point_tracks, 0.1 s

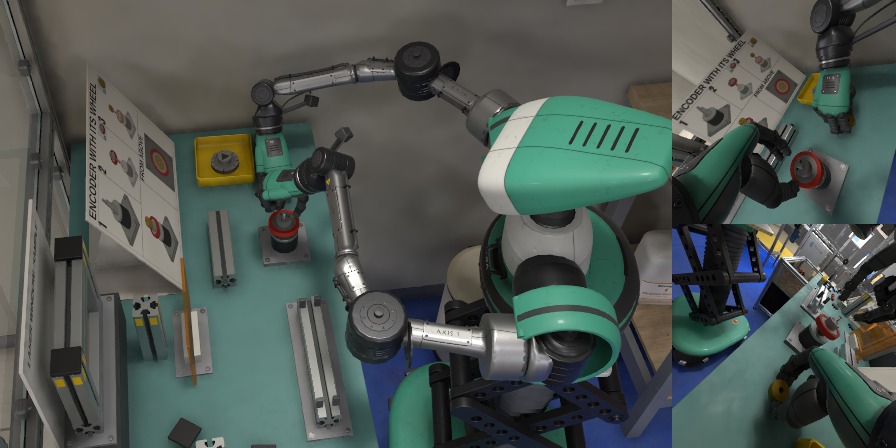R -122 -81 1955, -5 62 78, 25 77 -59, 28, tips 15 24 125, 23 69 126, 6 67 125, -10 40 66, -22 39 60. L -103 -33 1757, -4 61 79, 92 33 -22, 35, tips 16 -21 125, 24 -71 126, 6 -72 126, -10 -42 59, -22 -41 54. Base. Camera 1502, 4 -62 -78
0: (280.4, 149.6, 1.861)
1: (278.1, 178.6, 1.969)
2: (282.7, 194.6, 1.940)
3: (0.015, 0.024, 0.125)
4: (0.023, 0.069, 0.126)
5: (0.006, 0.067, 0.125)
6: (-0.010, 0.040, 0.066)
7: (-0.022, 0.039, 0.060)
10: (283.0, 166.8, 1.662)
11: (296.1, 211.2, 1.751)
12: (271.1, 202.1, 1.763)
13: (0.016, -0.021, 0.125)
14: (0.024, -0.071, 0.126)
15: (0.006, -0.072, 0.126)
16: (-0.010, -0.042, 0.059)
17: (-0.022, -0.041, 0.054)
base: (0.000, 0.000, 0.000)

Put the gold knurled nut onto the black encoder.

0: (280.3, 150.4, 1.862)
1: (278.2, 180.0, 1.969)
2: (282.4, 194.5, 1.944)
3: (0.015, 0.028, 0.124)
4: (0.023, 0.066, 0.126)
5: (0.006, 0.065, 0.125)
7: (-0.021, 0.039, 0.059)
10: (286.9, 177.1, 1.629)
11: (306.4, 224.6, 1.714)
12: (268.4, 209.7, 1.733)
13: (0.015, -0.005, 0.125)
14: (0.024, -0.087, 0.126)
15: (0.006, -0.088, 0.126)
16: (-0.010, -0.041, 0.063)
17: (-0.021, -0.040, 0.057)
